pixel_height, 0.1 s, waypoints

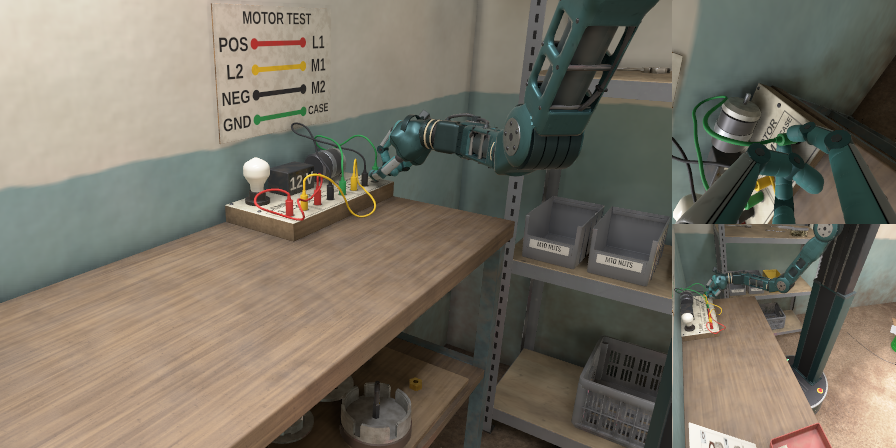R 91 296 1168, -58 64 50, 48 77 -42, 21, tips 0 30 106, 11 6 150, -12 7 150. Base. Camera 359, 0 34 94, 100 -1 0

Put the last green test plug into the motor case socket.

R375173051500500500486t500500499i482489488m518490488 B500500500
